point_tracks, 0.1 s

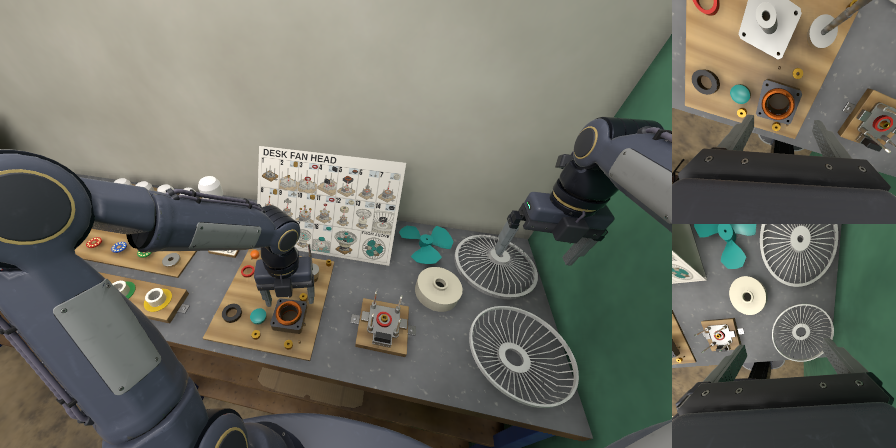R 371 53 548, 0 70 71, 98 14 -14, 110. L -105 170 668, 1 72 70, 100 -6 5, 85. Base. Camera 711, 0 -70 -71
0: (570.5, 203.0, 0.463)
1: (497.0, 245.9, 0.557)
2: (571.9, 256.9, 0.539)
10: (281.9, 265.2, 0.585)
11: (312.0, 296.3, 0.671)
12: (265.8, 299.4, 0.666)
base: (0.000, 0.000, 0.000)

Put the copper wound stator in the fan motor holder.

0: (570.4, 203.0, 0.463)
1: (496.9, 245.8, 0.557)
2: (571.9, 256.9, 0.539)
10: (278.3, 271.9, 0.602)
11: (307.8, 303.6, 0.684)
12: (263.6, 300.7, 0.690)
